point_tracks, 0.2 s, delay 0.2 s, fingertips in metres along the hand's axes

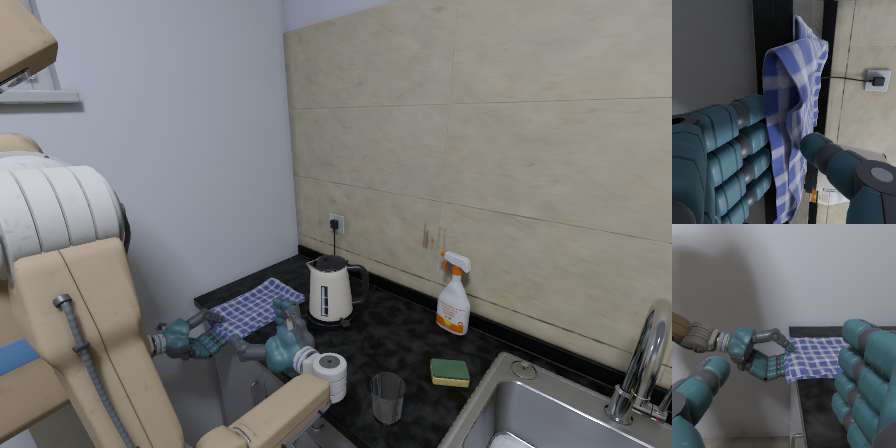R -198 274 850, -70 -16 70, 71 -26 65, 109, tips 0 -69 181, 43 66 184, 14 66 184, -14 66 184, -43 66 184. L -417 366 1133, 68 -2 74, 13 -98 -16, 30, tips 0 30 180, 43 -26 183, 14 -26 183, -14 -26 183, -43 -26 183. Camera 1515, -3 -94 -34
0: (286.6, 346.4, 0.766)
1: (237.3, 339.0, 0.808)
2: (279.9, 316.1, 0.892)
3 thumb: (0.000, -0.069, 0.181)
4 index: (0.043, 0.066, 0.184)
5 middle: (0.014, 0.066, 0.184)
6 ring: (-0.014, 0.066, 0.184)
7 little: (-0.043, 0.066, 0.184)
10: (181.0, 337.1, 1.045)
11: (216.7, 320.6, 1.129)
12: (215.6, 334.0, 1.137)
13 thumb: (0.000, 0.030, 0.180)
14 index: (0.043, -0.026, 0.183)
15 middle: (0.014, -0.026, 0.183)
16 ring: (-0.014, -0.026, 0.183)
17 little: (-0.043, -0.026, 0.183)

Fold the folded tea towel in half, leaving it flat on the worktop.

0: (286.6, 346.4, 0.766)
1: (237.1, 339.2, 0.808)
2: (280.0, 316.1, 0.893)
3 thumb: (0.000, -0.069, 0.180)
4 index: (0.043, 0.067, 0.184)
5 middle: (0.014, 0.067, 0.184)
6 ring: (-0.014, 0.067, 0.184)
7 little: (-0.043, 0.067, 0.184)
10: (180.7, 335.7, 1.044)
11: (216.3, 321.1, 1.129)
12: (215.5, 330.9, 1.135)
13 thumb: (0.000, 0.024, 0.180)
14 index: (0.043, -0.018, 0.183)
15 middle: (0.014, -0.018, 0.183)
16 ring: (-0.014, -0.018, 0.183)
17 little: (-0.043, -0.018, 0.183)
